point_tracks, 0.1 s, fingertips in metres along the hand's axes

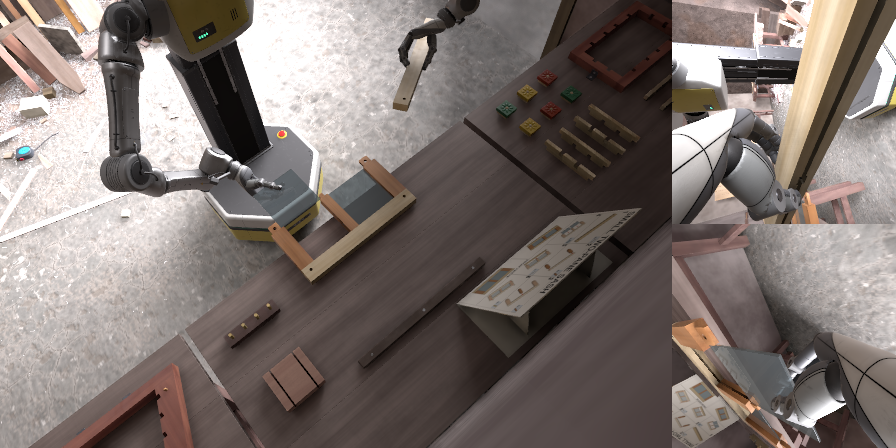R -184 -110 1623, 91 5 -40, 27 64 71, 0, tips 17 42 134, 24 59 136, 6 56 134, -11 53 131. L 257 -515 1632, -18 95 26, 95 24 -21, 41, tips 14 -22 134, 25 -79 135, 7 -79 135, -11 -73 131. Base. Camera 1388, -8 -45 -89
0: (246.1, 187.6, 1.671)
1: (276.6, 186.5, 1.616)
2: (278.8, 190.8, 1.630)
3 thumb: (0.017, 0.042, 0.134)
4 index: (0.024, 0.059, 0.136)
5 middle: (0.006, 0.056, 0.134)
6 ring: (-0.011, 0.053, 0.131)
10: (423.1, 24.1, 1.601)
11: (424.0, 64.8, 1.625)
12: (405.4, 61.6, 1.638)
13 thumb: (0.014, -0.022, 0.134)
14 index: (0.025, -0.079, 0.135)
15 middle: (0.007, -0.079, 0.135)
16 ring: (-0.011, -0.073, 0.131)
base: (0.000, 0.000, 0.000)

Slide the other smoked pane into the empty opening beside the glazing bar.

0: (246.2, 187.6, 1.671)
1: (276.7, 186.3, 1.615)
2: (278.9, 190.7, 1.630)
3 thumb: (0.011, 0.060, 0.127)
4 index: (0.023, 0.047, 0.131)
5 middle: (0.006, 0.053, 0.133)
6 ring: (-0.011, 0.053, 0.132)
10: (423.0, 23.9, 1.600)
11: (421.7, 64.2, 1.626)
12: (407.6, 61.8, 1.636)
13 thumb: (0.022, -0.056, 0.124)
14 index: (0.023, -0.057, 0.129)
15 middle: (0.006, -0.067, 0.132)
